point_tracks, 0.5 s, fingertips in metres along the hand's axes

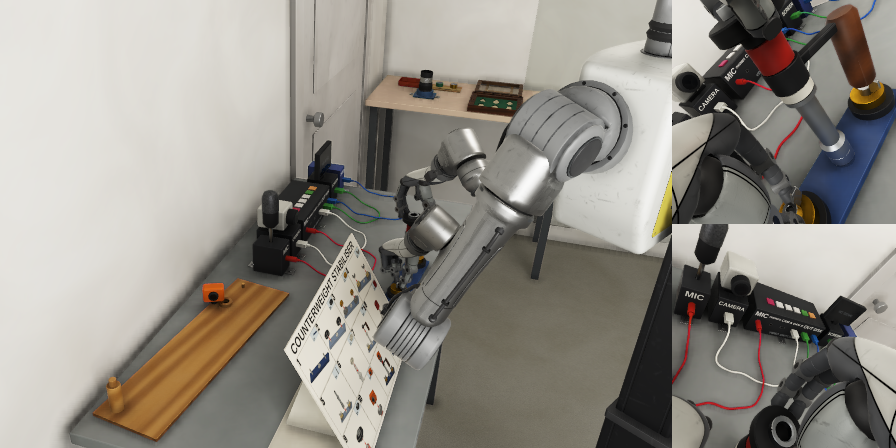R 185 -18 1504, -3 88 48, -61 -39 69, 47, tips 13 17 134, 27 80 135, 7 80 136, -11 47 60. L 151 137 1505, -2 87 49, 61 40 -68, 2, tips 16 -37 135, 20 -62 136, 7 -48 68, -11 -46 60. Base. Camera 1703, 3 -88 -48
0: (416.9, 169.2, 1.447)
1: (422.3, 220.9, 1.481)
2: (402.7, 210.1, 1.527)
3 thumb: (0.013, 0.017, 0.134)
4 index: (0.027, 0.080, 0.135)
5 middle: (0.007, 0.080, 0.136)
6 ring: (-0.011, 0.047, 0.060)
10: (401.6, 236.8, 1.447)
11: (401.0, 282.1, 1.498)
12: (394.9, 278.0, 1.513)
13 thumb: (0.016, -0.037, 0.135)
14 index: (0.020, -0.062, 0.136)
15 middle: (0.007, -0.048, 0.068)
16 ring: (-0.011, -0.046, 0.060)
base: (0.000, 0.000, 0.000)

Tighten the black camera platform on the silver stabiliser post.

0: (416.5, 169.6, 1.446)
1: (427.7, 216.8, 1.502)
2: (395.5, 214.7, 1.505)
3 thumb: (0.013, 0.014, 0.134)
4 index: (0.026, 0.087, 0.135)
5 middle: (0.007, 0.087, 0.136)
6 ring: (-0.011, 0.044, 0.071)
10: (401.1, 241.1, 1.451)
11: (400.1, 286.2, 1.502)
12: (394.4, 282.4, 1.515)
13 thumb: (0.018, -0.059, 0.127)
14 index: (0.021, -0.043, 0.128)
16 ring: (-0.011, -0.046, 0.061)
